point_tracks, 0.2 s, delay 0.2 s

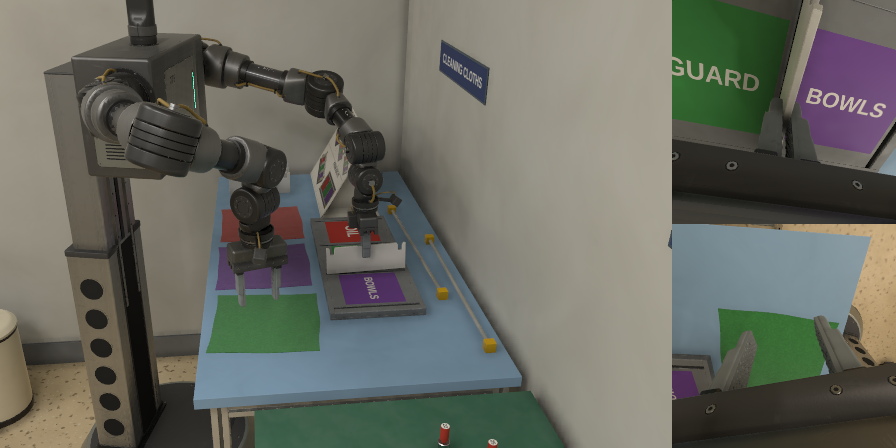R -157 146 1344, -2 91 41, -92 15 -37, 60. L 78 73 1739, 3 91 41, 12 41 -91, 5. Base. Camera 1662, 1 -91 -41
0: (255.9, 241.8, 1.295)
1: (276.5, 291.3, 1.359)
2: (238.8, 298.8, 1.329)
10: (364.4, 208.7, 1.690)
11: (365.6, 252.9, 1.728)
12: (364.0, 248.6, 1.751)
base: (0.000, 0.000, 0.000)

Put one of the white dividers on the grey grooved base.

0: (255.9, 241.7, 1.295)
1: (276.5, 291.1, 1.359)
2: (238.9, 298.7, 1.330)
10: (362.4, 211.0, 1.692)
11: (363.5, 254.5, 1.733)
12: (362.3, 251.1, 1.751)
